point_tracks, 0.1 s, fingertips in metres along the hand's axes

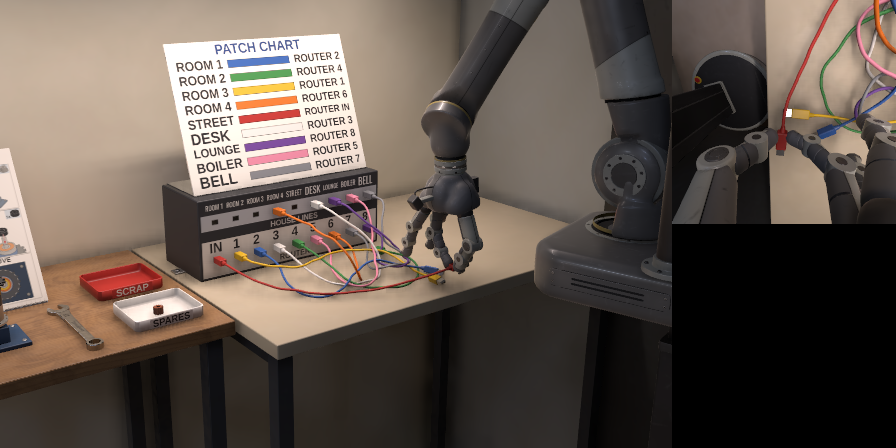R 223 67 1641, 6 94 34, -56 -24 79, 10, tips 0 -20 175, 30 101 173, 0 13 177, -30 100 173. Base. Camera 604, 0 -96 -29
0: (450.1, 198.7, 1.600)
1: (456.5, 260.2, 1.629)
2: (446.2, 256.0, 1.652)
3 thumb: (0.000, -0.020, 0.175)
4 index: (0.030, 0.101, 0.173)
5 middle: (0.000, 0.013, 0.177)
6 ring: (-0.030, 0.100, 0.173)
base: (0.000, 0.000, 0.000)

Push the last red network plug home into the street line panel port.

0: (450.3, 197.7, 1.600)
1: (455.2, 258.6, 1.632)
2: (448.2, 255.8, 1.647)
3 thumb: (0.000, -0.009, 0.171)
4 index: (0.030, 0.095, 0.176)
5 middle: (0.000, -0.003, 0.170)
6 ring: (-0.030, 0.096, 0.176)
